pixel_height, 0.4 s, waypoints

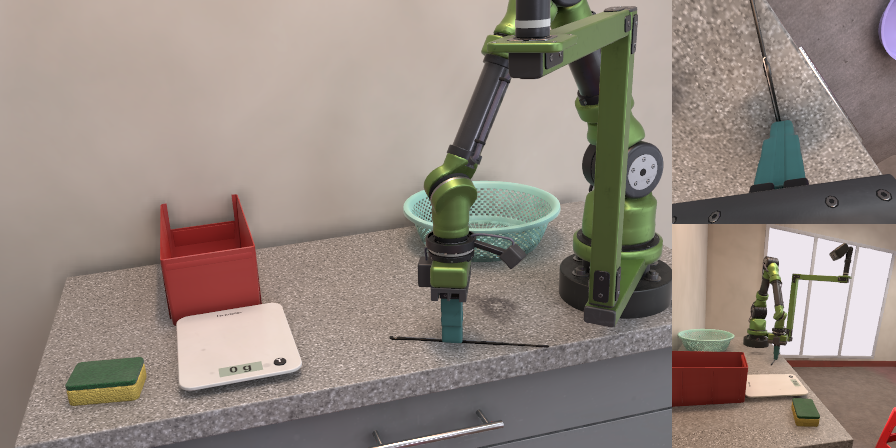R 133 523 944, 0 100 0, -24 -1 -97, 0. Camera 540, -2 34 94, 100 7 0

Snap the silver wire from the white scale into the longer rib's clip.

R452328022500500500512
